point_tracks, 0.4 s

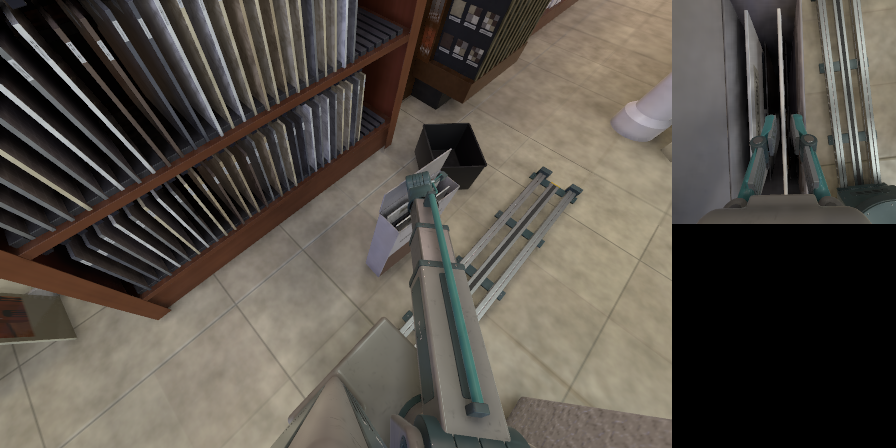R 336 -79 1012, 36 18 91, 61 69 -38, 19. Base. Camera 1421, 0 -48 -88
0: (420.2, 193.5, 0.903)
1: (418.5, 199.0, 1.020)
2: (426.0, 205.8, 1.005)
base: (0.000, 0.000, 0.000)

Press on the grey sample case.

0: (421.0, 196.7, 0.941)
1: (419.2, 201.6, 1.058)
2: (426.5, 208.2, 1.043)
